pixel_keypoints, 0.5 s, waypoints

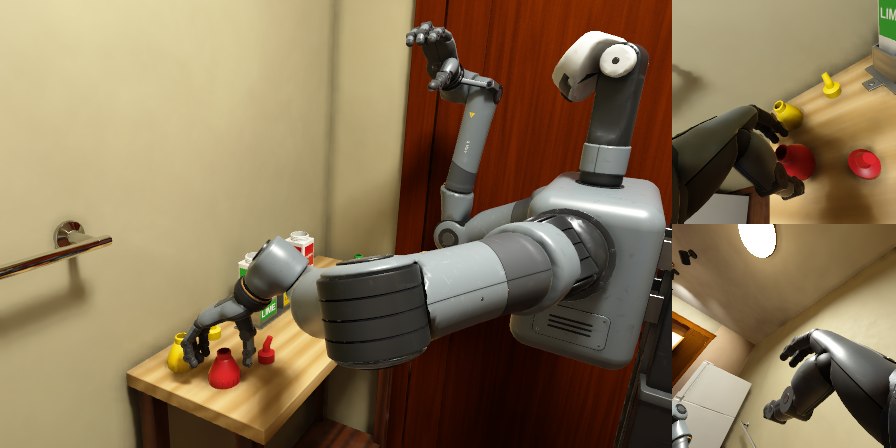R 178 -304 877, -49 52 -70, -23 -85 -47, 68, tips 17 4 124, 27 89 125, 6 89 125, -16 89 121. L -200 235 834, -4 96 27, 98 9 -18, 68, tips 17 -4 124, 27 -88 125, 6 -89 125, -16 -89 121. Base. Camera 521, 4 -96 -28

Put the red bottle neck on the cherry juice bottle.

R612235500596295501589220498t500500500i500499500m500500500r500500500 L388628511413723511366712512t500501500i501500500m500499500r500500500 B500500500
